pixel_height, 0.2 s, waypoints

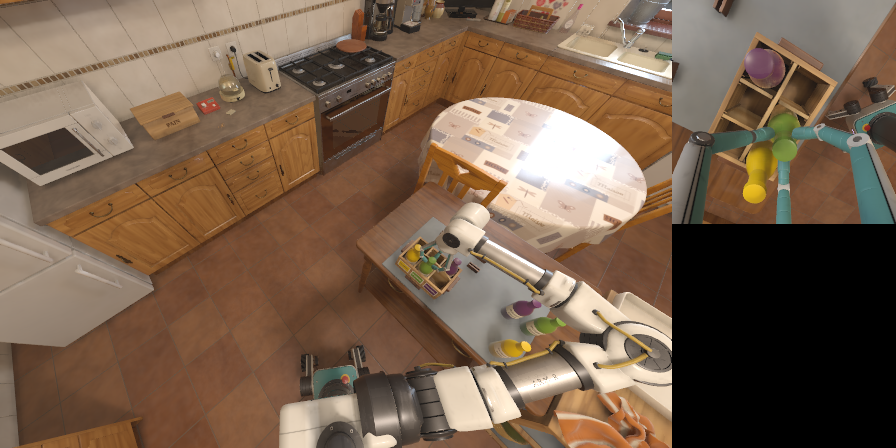R 369 816 352, -2 100 -1, -75 -2 -66, 27, tips 0 -20 198, 16 9 199, -18 10 199. Base. Camera 980, 0 84 54, 100 1 0

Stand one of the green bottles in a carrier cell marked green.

R430261164500500500511t500496500i505503500m495503500 B500500500
